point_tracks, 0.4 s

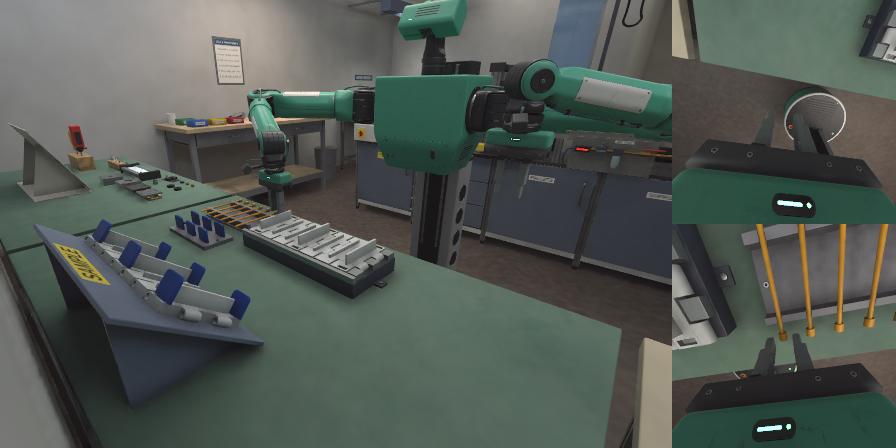R -192 -51 1094, 0 93 38, -74 -25 62, 26. L 356 -69 696, 0 92 38, -76 -25 60, 26. Base. Camera 409, 0 -93 -38
0: (273.4, 170.9, 1.049)
1: (280.6, 208.8, 1.080)
2: (271.6, 205.7, 1.108)
10: (519.3, 129.9, 0.650)
11: (495.4, 187.6, 0.710)
12: (519.3, 191.9, 0.682)
base: (0.000, 0.000, 0.000)

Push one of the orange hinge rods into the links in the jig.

0: (273.8, 175.6, 1.055)
1: (281.0, 213.2, 1.086)
2: (272.1, 210.0, 1.114)
10: (519.2, 129.8, 0.650)
11: (495.3, 187.5, 0.710)
12: (519.2, 191.8, 0.682)
